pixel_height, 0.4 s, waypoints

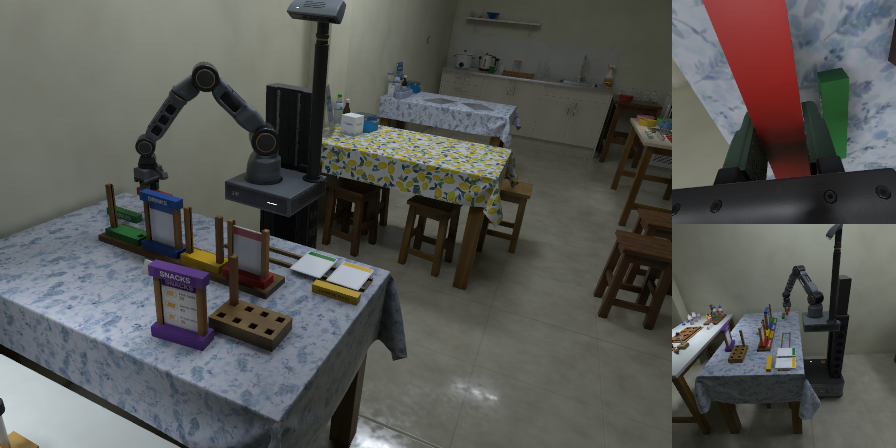R -666 728 1731, 0 100 0, -45 0 -89, 32. Base. Camera 839, 3 42 91, 100 -8 0

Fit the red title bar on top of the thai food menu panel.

R173187168500499500468 B500500500
